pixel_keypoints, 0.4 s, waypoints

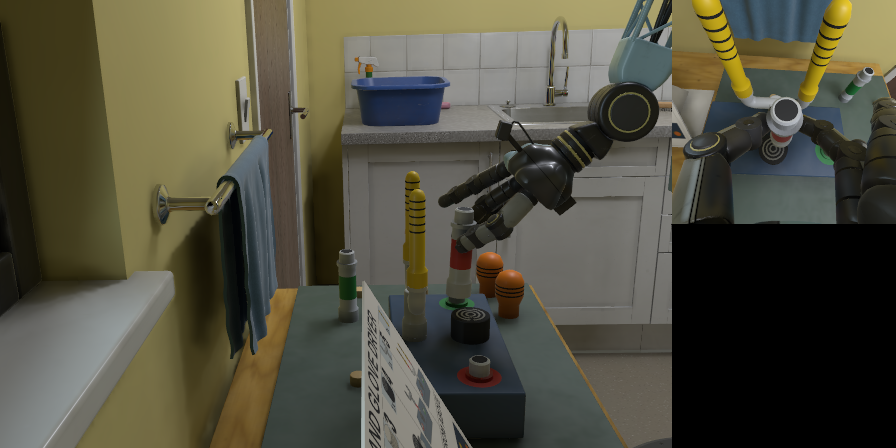R 196 15 1068, -75 63 22, 4 -30 95, 25, tips 0 -26 175, 30 108 170, 0 22 178, -30 99 175. Camera 577, -3 -96 -29

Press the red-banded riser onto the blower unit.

R715475399652575394645563383t500528488i500501500m500457477r500500500
